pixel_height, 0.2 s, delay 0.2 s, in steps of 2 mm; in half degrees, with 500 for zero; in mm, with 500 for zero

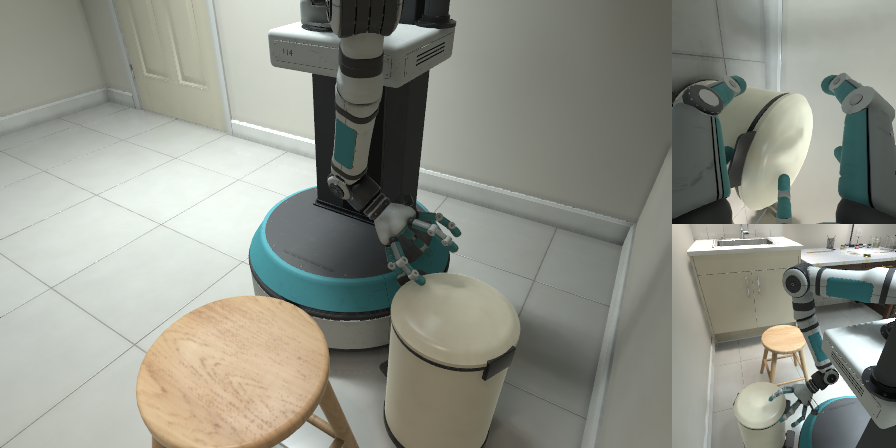R 200 601 754, 72 56 -40, -11 -48 -87, 139, tips 0 -78 146, 74 -24 147, 46 63 146, -46 63 147, -74 -24 147. Camera 1002, -1 56 83, 100 2 0

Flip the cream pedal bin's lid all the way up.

R436241224501502499501t500500500i500500500m501500500r500500500l500500500
